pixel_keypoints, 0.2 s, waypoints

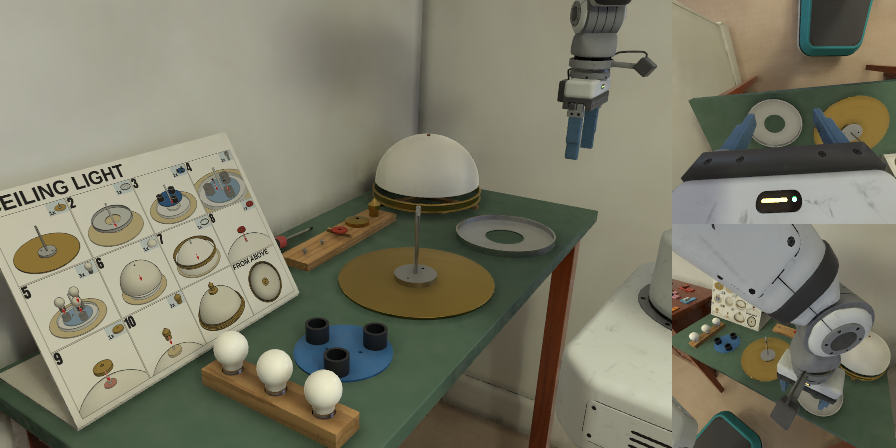R 432 -137 1083, 1 93 36, -59 30 -75, 82. Base. Camera 497, -1 -93 -37

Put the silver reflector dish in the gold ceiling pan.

R727318520724410512713425529 B500500500
